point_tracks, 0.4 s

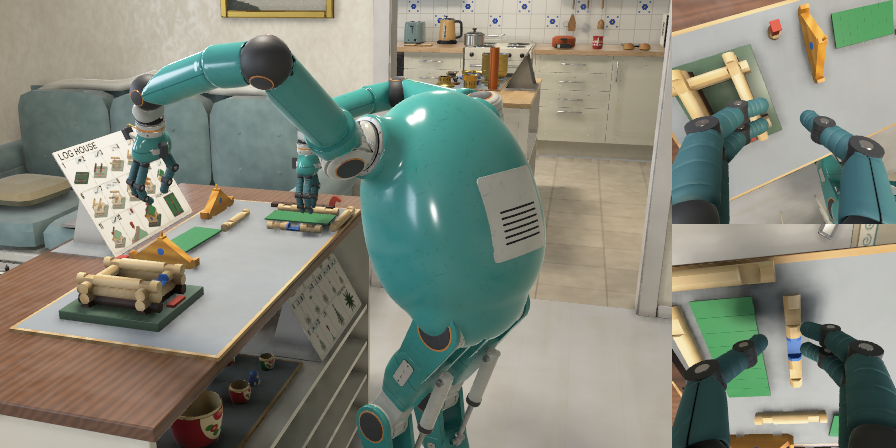R -72 -52 2110, 2 95 32, -32 31 -89, 32, tips 0 -25 145, 12 24 147, -12 24 147. L -388 -69 1654, -8 81 58, 62 -42 67, 31, tips 0 25 145, 12 -23 146, -12 -23 146. Base. Camera 669, -1 -95 -30
0: (307.5, 161.3, 2.072)
1: (312.1, 201.4, 2.134)
2: (305.3, 206.8, 2.087)
3: (0.000, -0.025, 0.145)
4: (0.012, 0.024, 0.147)
5: (-0.012, 0.024, 0.147)
10: (150.8, 141.9, 1.584)
11: (163.1, 186.0, 1.671)
12: (144.6, 195.3, 1.637)
13: (0.000, 0.025, 0.145)
14: (0.012, -0.023, 0.146)
15: (-0.012, -0.023, 0.146)
base: (0.000, 0.000, 0.000)

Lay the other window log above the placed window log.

0: (301.8, 169.8, 2.069)
1: (306.1, 209.8, 2.130)
2: (299.5, 215.3, 2.083)
10: (182.6, 116.7, 1.664)
11: (186.9, 164.7, 1.738)
12: (166.3, 167.7, 1.705)
13: (0.000, 0.024, 0.145)
14: (0.012, -0.024, 0.147)
15: (-0.012, -0.023, 0.147)
